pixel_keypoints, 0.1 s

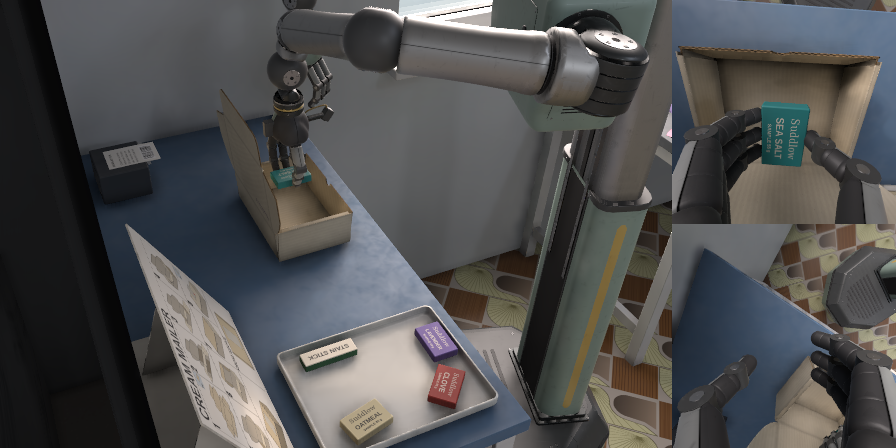R -79 -303 1745, -1 78 63, 88 30 -37, 59, tips 0 -39 145, 23 37 146, 0 37 146, -23 38 146. L -92 -108 1565, 0 78 62, 40 57 -72, 42, tips 0 30 144, 23 -30 146, 0 -30 146, -23 -30 147. Base. Camera 1820, 1 -78 -62

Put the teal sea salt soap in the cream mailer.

R464232500450298500481311499t500500500i500500500m500500500r500500500 L443339524449422527441404519t500475491i500515496m500516496r500516496 B500500500
